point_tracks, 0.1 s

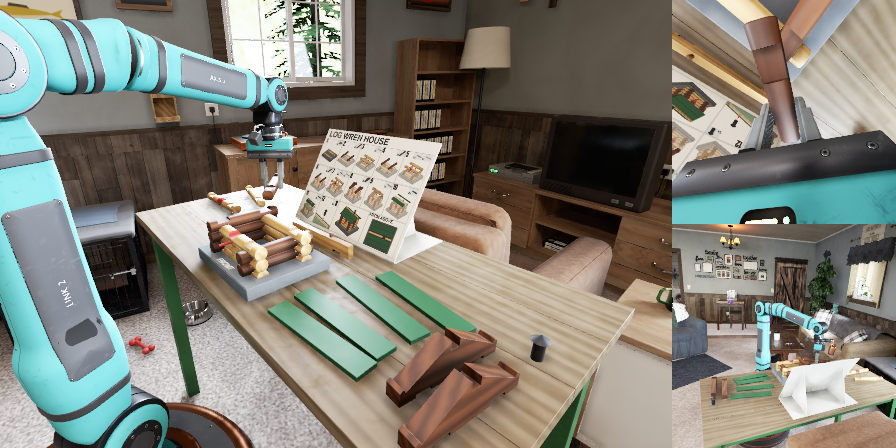R -166 -105 960, 2 93 37, -100 2 0, 28. Camera 405, -2 -93 -37
0: (268.7, 137.4, 0.916)
1: (281.5, 183.3, 0.960)
2: (263.4, 183.6, 0.960)

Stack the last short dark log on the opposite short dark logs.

0: (268.1, 138.7, 0.870)
1: (280.6, 187.3, 0.910)
2: (263.6, 186.6, 0.918)
